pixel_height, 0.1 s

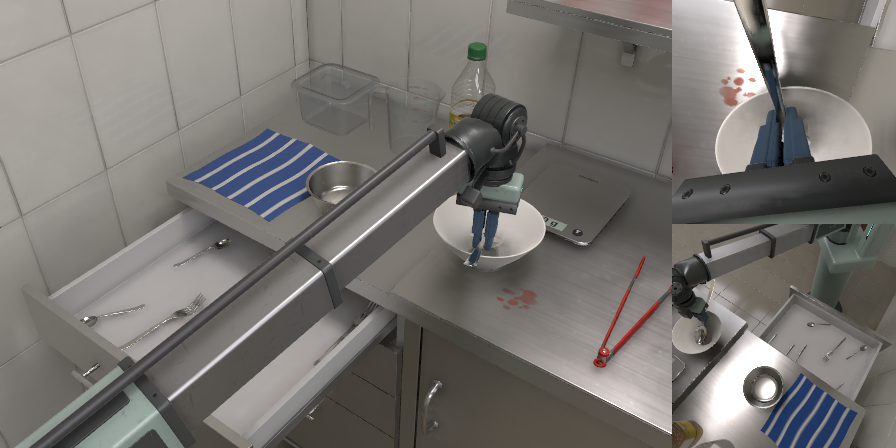R 223 770 946, -2 100 -5, -94 0 33, 8. Camera 1033, -2 61 79, 100 3 0

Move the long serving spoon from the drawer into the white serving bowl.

R482243252500500500492
